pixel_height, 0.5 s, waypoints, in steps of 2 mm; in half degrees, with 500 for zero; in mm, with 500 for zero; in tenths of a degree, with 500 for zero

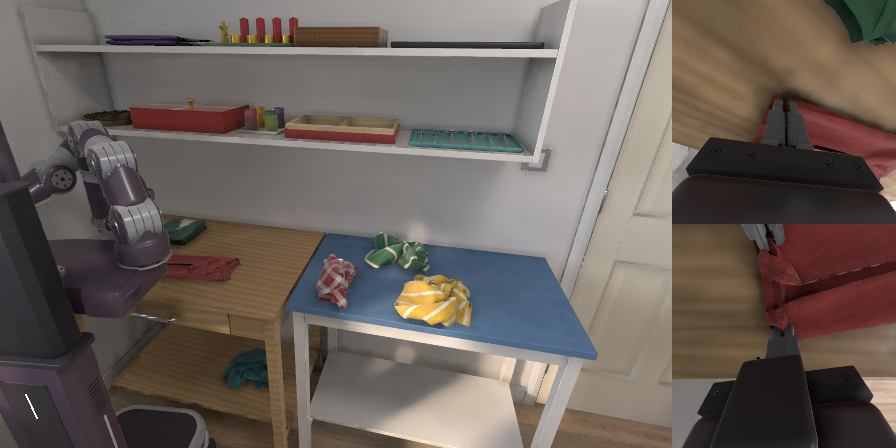R -714 701 1134, 3 95 31, 100 0 -10, 3. L -699 702 1253, 1 100 -8, 99 0 12, 7. Base. Camera 1537, 0 42 91, 100 -1 0

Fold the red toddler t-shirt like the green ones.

R135266418500500501497 L154250417500500501501 B500505500
